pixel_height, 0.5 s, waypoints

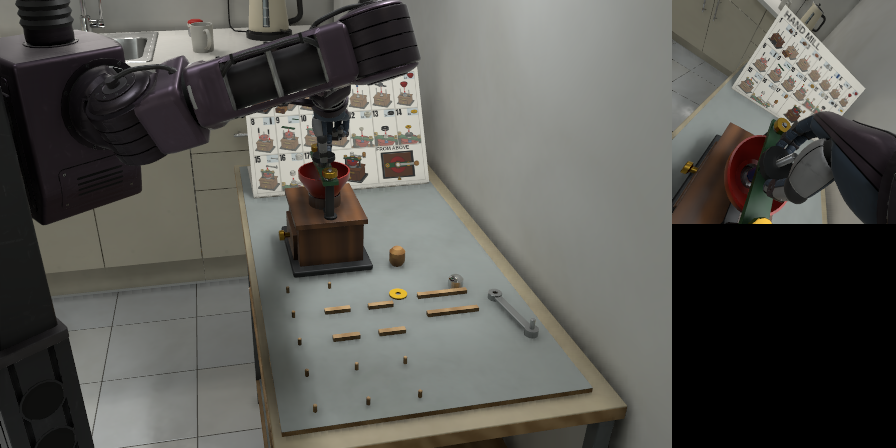R -23 444 1128, 0 100 -1, 4 1 100, 35, tips 11 14 104, 20 62 105, 5 62 105, -8 34 52, -18 33 47. Base. Camera 656, 0 46 89, 100 0 0

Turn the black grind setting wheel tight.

R323153213500619499485t504516497i499493498m500492498r500500498l500501497
